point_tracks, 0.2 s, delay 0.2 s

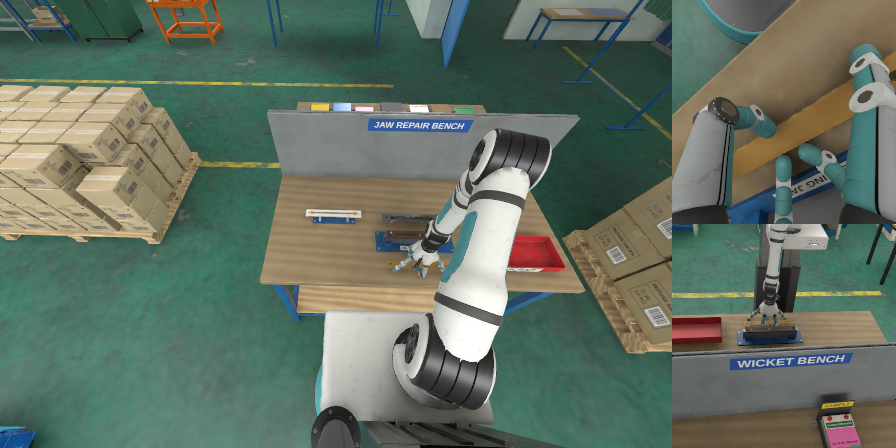R 343 168 1019, 0 57 82, 3 -82 57, 34, tips 0 -27 133, 100 -32 139, 15 19 133, -14 19 133, -100 -32 139. Base. Camera 944, 0 -56 -83
0: (425.5, 249.3, 0.920)
1: (417.7, 269.0, 1.004)
2: (415.7, 257.2, 1.034)
3: (0.000, -0.027, 0.133)
4: (0.100, -0.032, 0.139)
5: (0.015, 0.019, 0.133)
6: (-0.014, 0.019, 0.133)
7: (-0.100, -0.032, 0.139)
base: (0.000, 0.000, 0.000)

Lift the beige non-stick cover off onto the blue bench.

0: (425.4, 249.3, 0.920)
1: (417.8, 269.4, 1.003)
2: (415.6, 256.9, 1.035)
3: (0.000, -0.029, 0.133)
5: (0.015, 0.020, 0.133)
6: (-0.015, 0.020, 0.133)
7: (-0.099, -0.032, 0.139)
